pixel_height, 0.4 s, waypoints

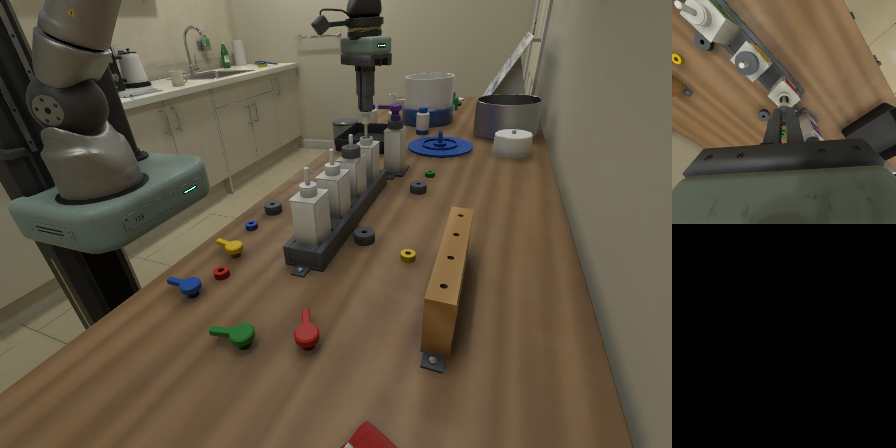R 51 138 738, -1 100 0, -47 0 88, 7. Base. Camera 330, -3 49 87, 100 7 0

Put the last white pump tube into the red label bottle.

R365125148500500500494 B500500500
